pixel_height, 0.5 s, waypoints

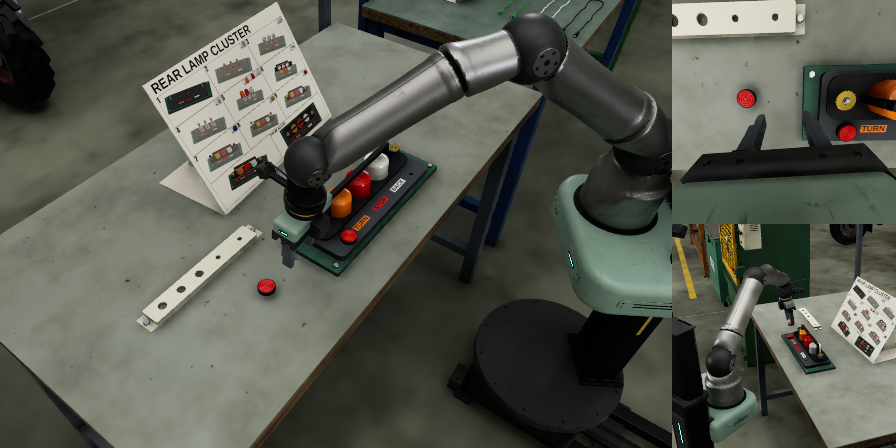R -64 739 638, -12 99 8, 53 0 84, 52. Base. Camera 810, 0 73 69, 100 -1 0

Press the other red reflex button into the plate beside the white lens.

R265274046505489510500 B500500500
